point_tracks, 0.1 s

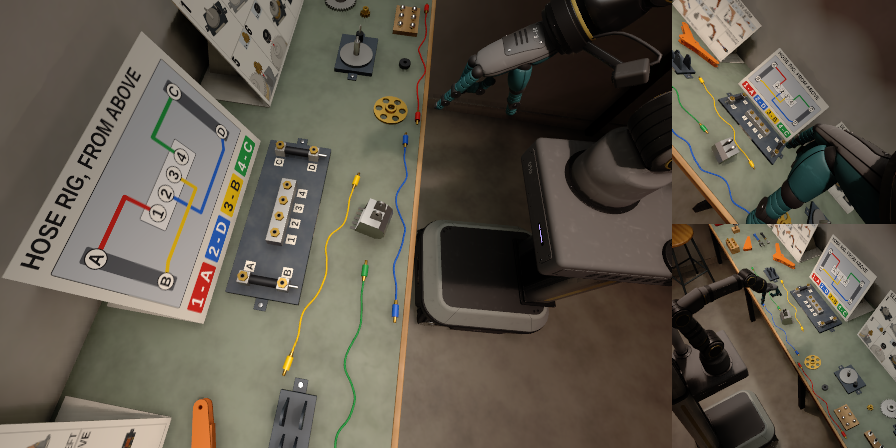R 194 -164 463, -2 39 92, -100 -9 2, 61, tips 13 -11 103, 13 89 104, 5 36 63. Base. Camera 1476, 1 -38 -92
0: (520.6, 24.3, 0.352)
1: (503.9, 107.5, 0.462)
2: (445.7, 102.8, 0.464)
3: (0.013, -0.011, 0.103)
4: (0.013, 0.089, 0.104)
5: (0.005, 0.036, 0.063)
base: (0.000, 0.000, 0.000)

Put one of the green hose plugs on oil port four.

0: (519.0, 26.4, 0.352)
1: (502.8, 109.0, 0.462)
2: (444.4, 104.3, 0.463)
3: (0.013, -0.010, 0.103)
base: (0.011, 0.035, 0.000)
